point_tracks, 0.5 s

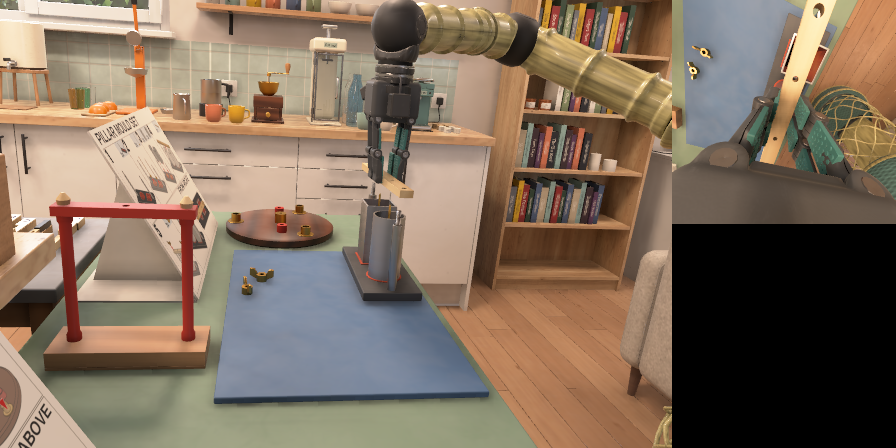R 84 -91 914, -7 96 28, 98 0 22, 21. Camera 378, 7 -96 -28
0: (391.1, 97.3, 0.881)
1: (372.8, 169.1, 0.909)
2: (396.0, 169.7, 0.918)

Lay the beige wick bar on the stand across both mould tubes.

0: (392.5, 109.2, 0.906)
1: (380.5, 178.6, 0.938)
2: (391.7, 179.0, 0.941)
